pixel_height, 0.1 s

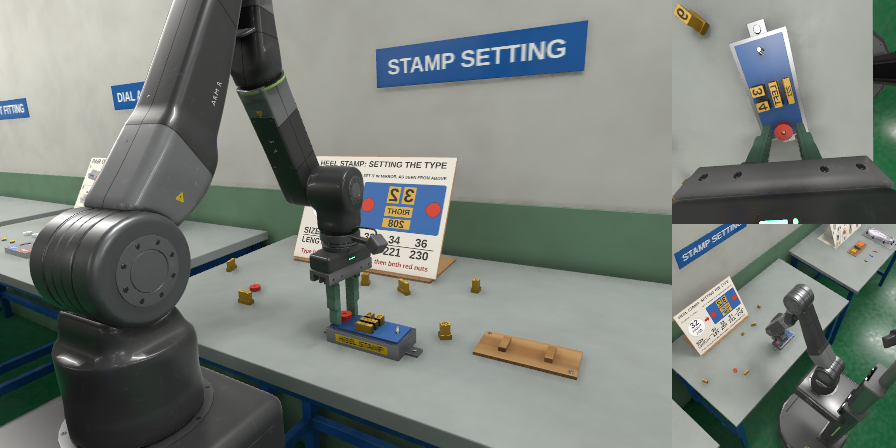R -4 348 734, 0 100 0, -68 0 -73, 34. Base. Camera 392, -1 24 97, 100 5 0

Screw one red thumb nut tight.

R343312044500442500500 B500500500
